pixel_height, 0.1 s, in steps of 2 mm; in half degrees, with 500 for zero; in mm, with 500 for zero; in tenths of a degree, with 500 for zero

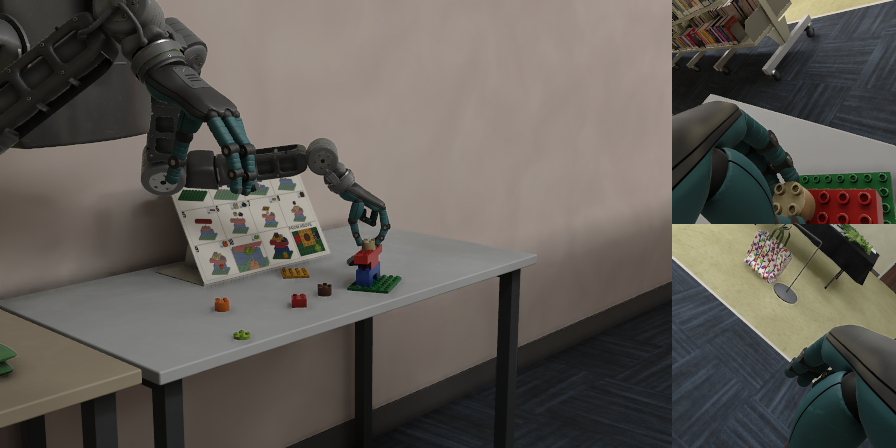R -152 170 1103, 0 100 0, 86 0 -52, 96, tips 15 -12 123, 21 106 124, 4 106 125, -13 107 122. L 74 463 2067, 0 100 0, -97 0 -24, 24, tips 14 -26 124, 24 -65 125, 6 -65 125, -10 -43 55. Base. Camera 1308, 0 20 98, 100 0 0

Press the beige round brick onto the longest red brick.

R209178568 L360239422500485500485t502478493i498511497m500509496r500500500 B500500500
